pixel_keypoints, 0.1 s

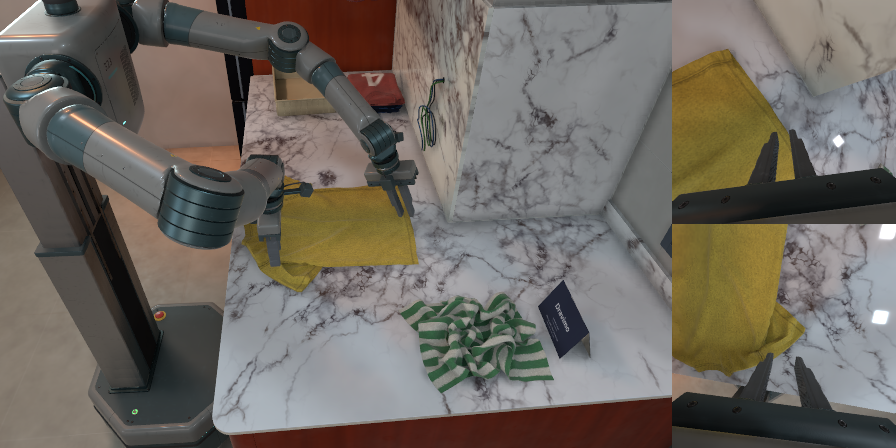R -146 72 1208, 0 69 73, 6 73 -68, 39. L 193 -35 1387, 36 67 64, 88 -1 -48, 20. Base. Camera 959, -1 -75 -66

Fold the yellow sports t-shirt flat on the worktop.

R434491500 L555433484574482485560480488 B500500500
